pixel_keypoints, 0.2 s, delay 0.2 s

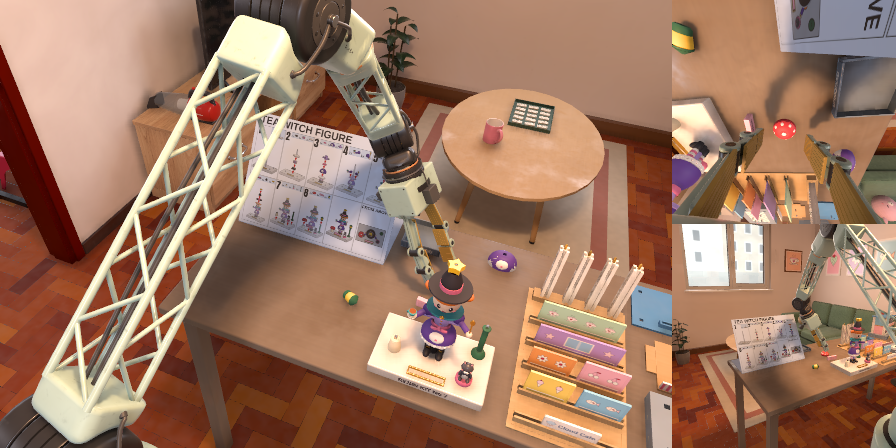R 243 95 1242, 38 85 36, 59 -52 61, 80. Camera 956, 3 -75 -66

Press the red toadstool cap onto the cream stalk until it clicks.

R586501505592583504612547504
